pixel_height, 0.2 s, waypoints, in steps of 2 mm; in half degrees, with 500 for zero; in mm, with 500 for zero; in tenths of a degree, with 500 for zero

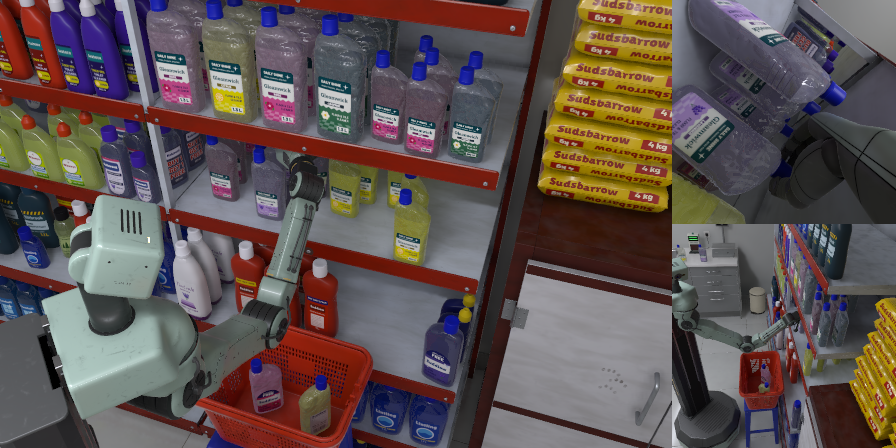R -80 968 1534, 45 4 89, -89 0 45, 25, tips 21 35 148, 27 79 150, 5 77 150, -16 73 145. Base. Camera 2247, 0 64 77, 100 0 0

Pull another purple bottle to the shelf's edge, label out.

R301144640500501499485t498531489i500479493m501490496r500501500 B500500500
